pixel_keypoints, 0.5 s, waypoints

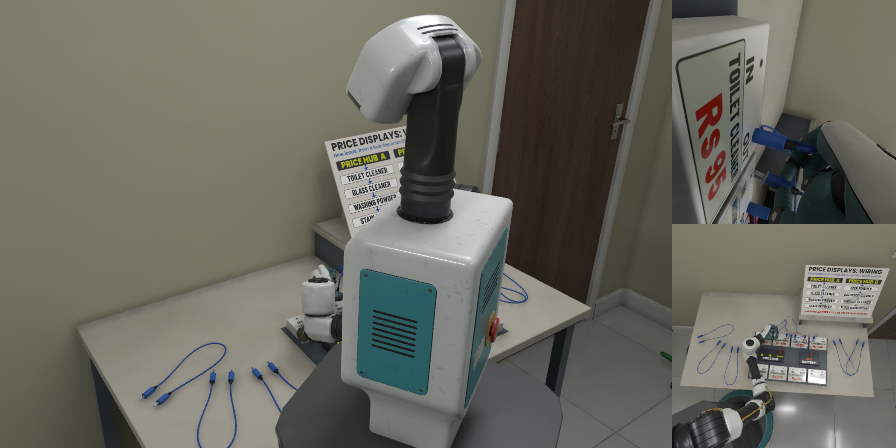R 8 172 1613, 63 19 75, -67 -34 65, 0, tips 17 36 106, 19 56 109, 6 45 62, -10 43 56, -22 42 51. Base. Camera 899, 2 -91 -42

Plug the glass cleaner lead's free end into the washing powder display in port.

R471588499505599499499594499t501508496i502492495m500501499r500500500l500501499 B500500500
